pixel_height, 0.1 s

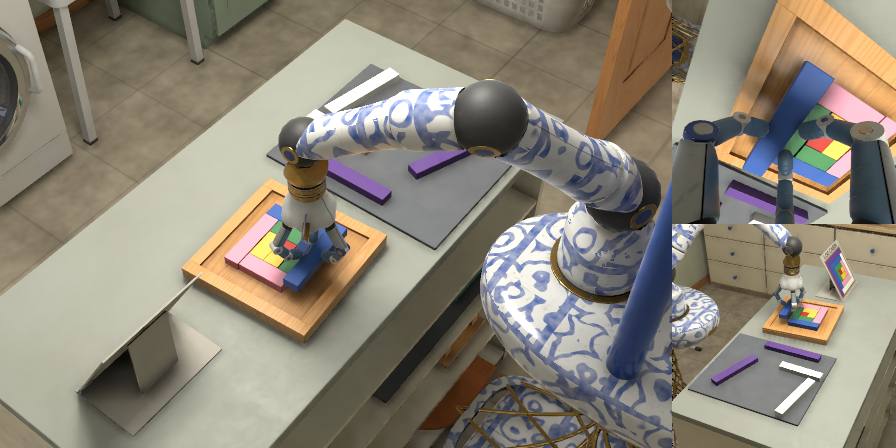R -50 1253 1037, 3 100 -2, -83 4 55, 35, tips 0 -27 133, 21 14 132, -21 14 131. Base. Camera 1315, -1 75 66, 100 1 0

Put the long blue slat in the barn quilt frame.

R311255052500500500497t500502498i501498500m499498500
